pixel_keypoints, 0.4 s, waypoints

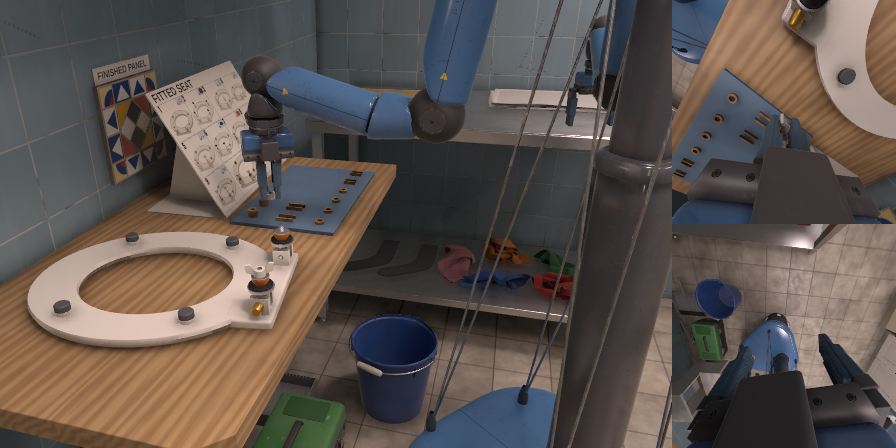R 664 -270 1496, 2 91 42, 100 -1 -1, 94. L -130 -64 1130, 2 90 43, -97 12 -21, 16. Base. Camera 509, -2 -91 -42

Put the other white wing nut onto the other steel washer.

R759275500 L435370412435468413444464417 B500500500
